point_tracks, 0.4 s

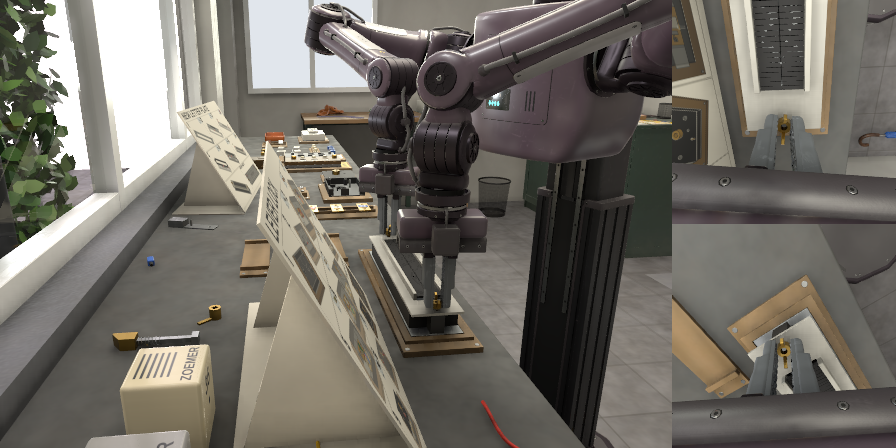R 104 8 1009, 1 96 29, 93 10 -36, 12. L 139 101 705, 1 96 29, 100 0 -2, 12. Base. Camera 1191, -1 -96 -30
0: (389.2, 166.5, 0.974)
1: (380.1, 226.1, 1.015)
2: (395.7, 227.8, 1.003)
10: (440.5, 212.3, 0.670)
11: (447.8, 296.4, 0.705)
12: (424.5, 296.4, 0.705)
base: (0.000, 0.000, 0.000)

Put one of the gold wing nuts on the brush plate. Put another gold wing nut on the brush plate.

0: (388.8, 166.7, 0.974)
1: (375.6, 224.5, 1.027)
2: (400.5, 229.7, 0.992)
10: (440.7, 213.0, 0.669)
11: (457.9, 299.6, 0.696)
12: (415.2, 294.6, 0.713)
